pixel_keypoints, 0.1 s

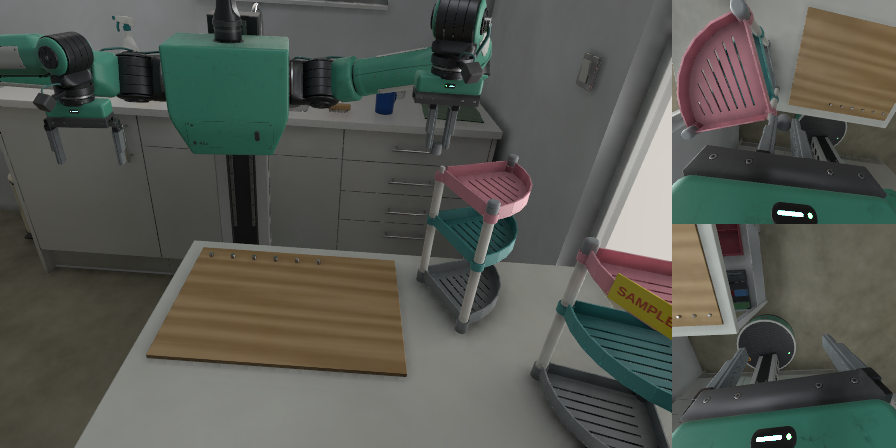R -513 -139 947, -5 85 52, -100 0 -10, 110. L 189 -154 838, -5 86 50, -100 -7 1, 19. Base. Camera 631, 5 -86 -52

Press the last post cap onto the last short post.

R242315500 L621273517604370516615371516 B500500500
